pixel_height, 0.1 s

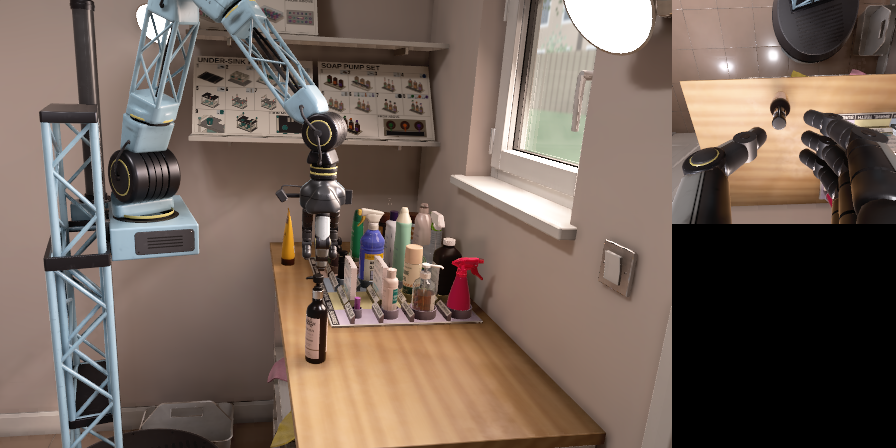R -19 385 1184, 0 100 1, -7 -1 100, 46, tips 0 -36 176, 30 34 178, 0 34 178, -30 34 178. Camera 644, 1 25 97, 100 -4 0

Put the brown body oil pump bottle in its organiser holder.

R318260246499500500501t500500500i500500500m500500500r500500500
